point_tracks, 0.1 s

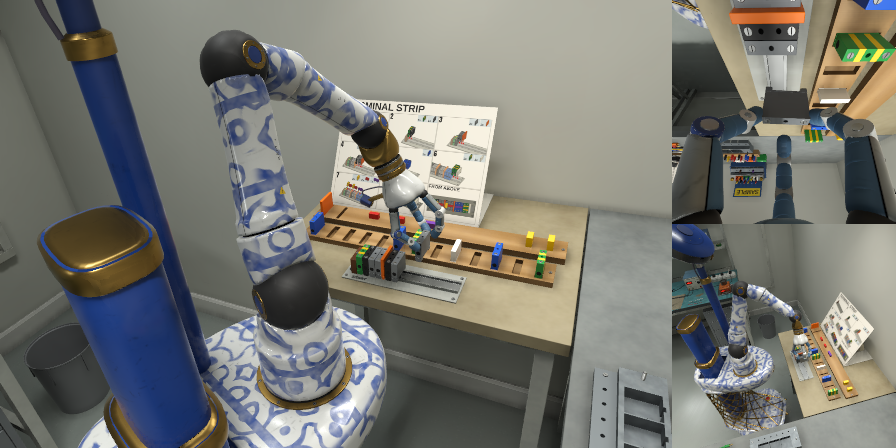R 188 24 1019, 49 83 26, 76 -56 33, 42, tips 0 -33 147, 28 22 147, -15 9 142. Base. Camera 675, -9 -85 -51
0: (399.1, 185.4, 0.987)
1: (415.2, 243.1, 1.009)
2: (436.0, 226.1, 1.029)
3: (0.000, -0.033, 0.147)
4: (0.028, 0.022, 0.147)
5: (-0.015, 0.009, 0.142)
base: (0.000, 0.000, 0.000)

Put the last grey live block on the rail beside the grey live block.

0: (387.3, 197.7, 1.002)
1: (405.6, 252.3, 1.026)
2: (421.5, 239.6, 1.041)
3: (0.000, -0.022, 0.143)
4: (0.018, 0.005, 0.141)
